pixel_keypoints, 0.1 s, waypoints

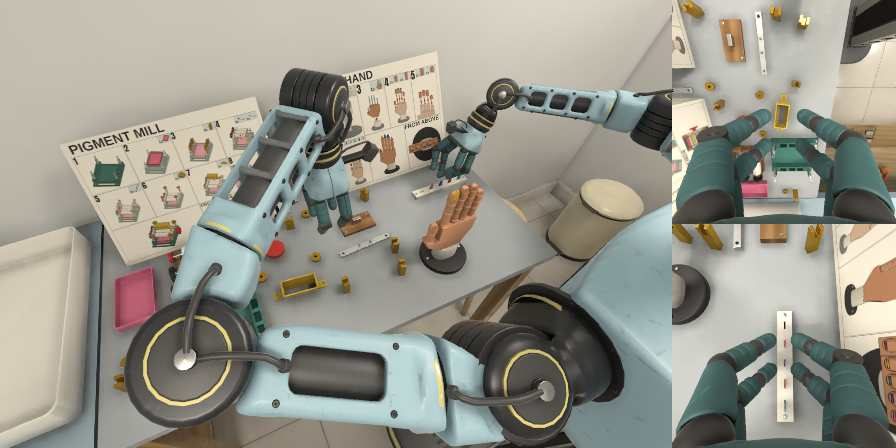R 282 -143 865, -44 70 56, -39 -71 58, 14, tips 18 -15 131, 19 15 131, -19 15 131, -19 -15 131. L -15 -15 572, 5 62 79, 38 72 -58, 25, tips 18 21 131, 19 -21 131, -19 -21 131, -19 21 131. Base. Camera 676, -3 -62 -79

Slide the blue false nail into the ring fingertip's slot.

R634363504609428501600413506i500500500m500500500r500500500 L484409500495501497485471502t500500499i500500500m500500500r500500500 B500499500
